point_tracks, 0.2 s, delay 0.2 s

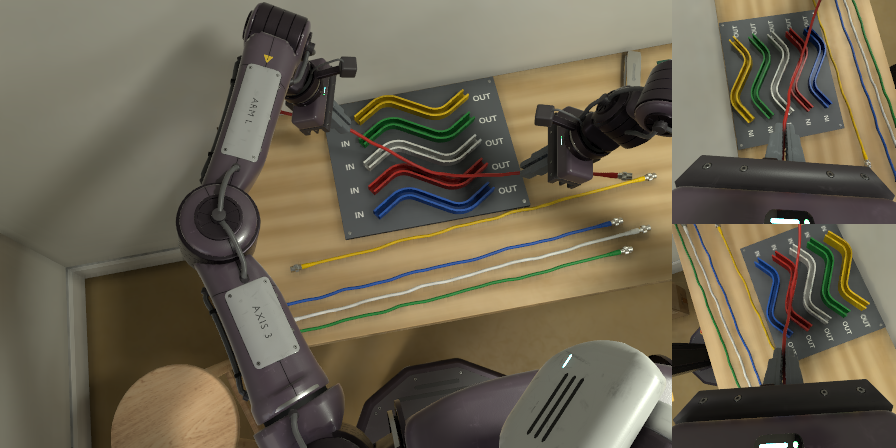R 321 -92 1030, -36 25 90, 11 -94 31, 4. L 11 -173 1077, 48 32 82, -10 94 -31, 4. Base. Camera 1112, -6 -32 -95
0: (580.0, 140.6, 0.922)
1: (528.3, 174.4, 1.026)
2: (528.5, 160.9, 1.034)
10: (305.8, 88.4, 0.979)
11: (340.9, 129.2, 1.073)
12: (342.3, 116.7, 1.080)
base: (0.000, 0.000, 0.000)

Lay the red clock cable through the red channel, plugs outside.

0: (570.2, 145.0, 0.938)
1: (523.0, 177.2, 1.044)
2: (523.3, 166.3, 1.050)
10: (310.7, 93.7, 0.993)
11: (342.0, 132.6, 1.091)
12: (343.1, 122.4, 1.097)
